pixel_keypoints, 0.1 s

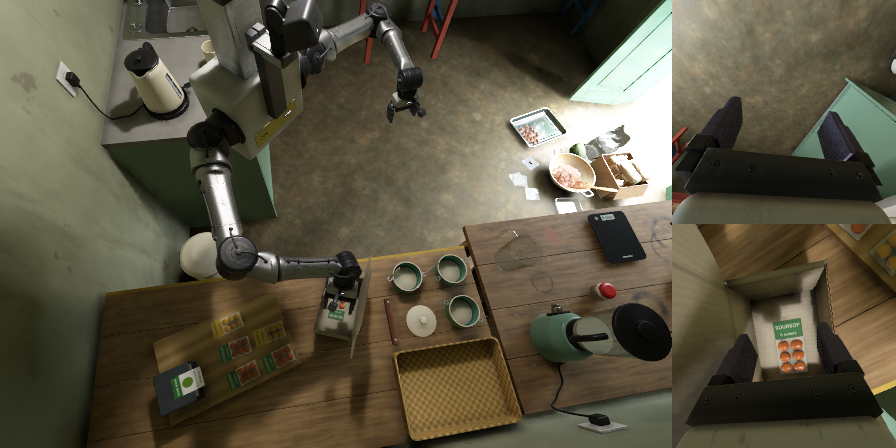R 8 274 1061, -15 83 54, -98 -21 4, 74. L 270 -453 1304, 0 42 91, -94 32 -14, 94. Base. Camera 1192, 4 -38 -93

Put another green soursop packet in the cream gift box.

R502587474509631476482618479 L570300500 B500500500
